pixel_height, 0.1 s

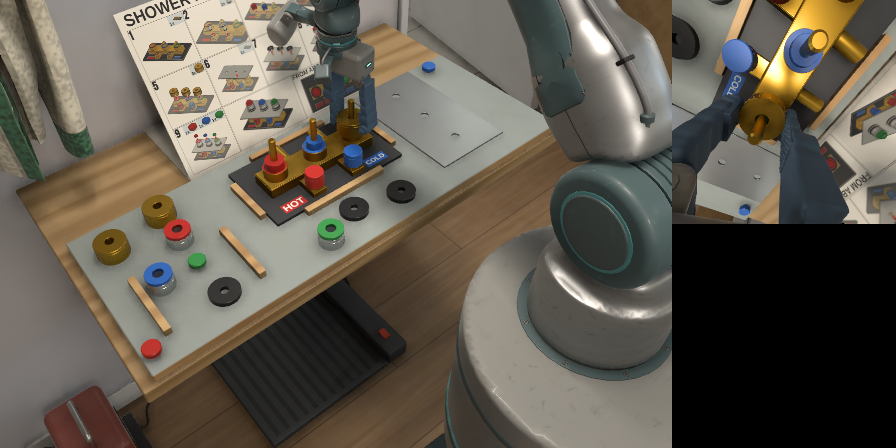R -19 693 911, -1 100 0, -81 0 59, 50. Camera 773, -3 73 68, 100 4 0

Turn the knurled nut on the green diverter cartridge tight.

R345112080501563499489
